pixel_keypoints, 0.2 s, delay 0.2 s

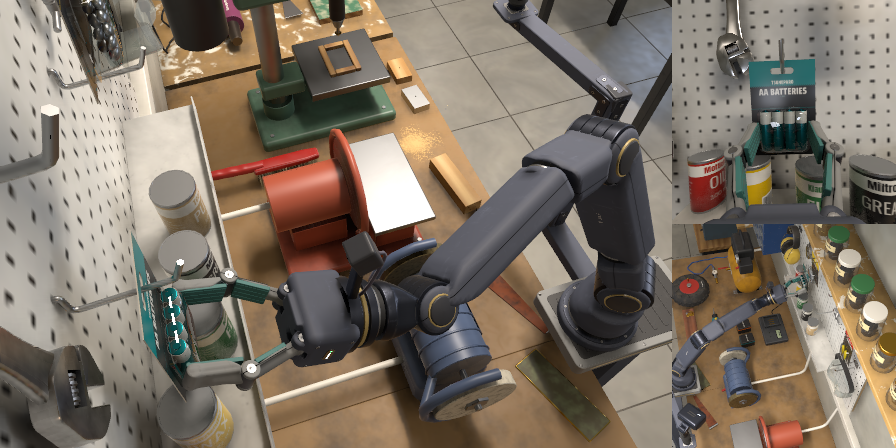R -115 86 441, -89 3 -45, -30 -78 54, 60. Camera 1929, -4 -56 -83

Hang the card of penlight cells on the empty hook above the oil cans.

R489635501368762480345569524
